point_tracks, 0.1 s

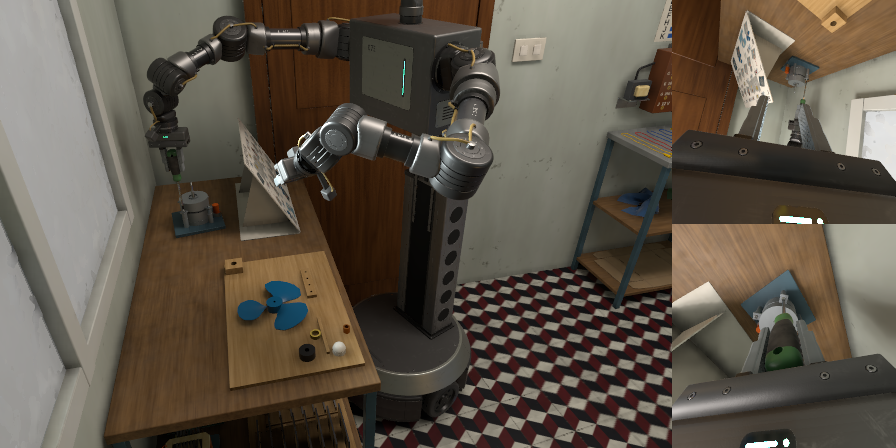R -494 -175 1489, 1 86 52, -100 2 -1, 33. L -118 -110 1183, -44 20 88, -82 31 -48, 40. Base. Camera 842, -2 -86 -52
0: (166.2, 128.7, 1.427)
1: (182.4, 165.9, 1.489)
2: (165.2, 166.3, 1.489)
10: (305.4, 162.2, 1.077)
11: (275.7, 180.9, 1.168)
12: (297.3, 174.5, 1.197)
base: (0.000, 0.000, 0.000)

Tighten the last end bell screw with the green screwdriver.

0: (166.0, 129.8, 1.428)
1: (180.1, 165.6, 1.499)
2: (167.2, 168.6, 1.482)
10: (305.5, 162.2, 1.077)
11: (275.7, 180.8, 1.168)
12: (297.3, 174.4, 1.197)
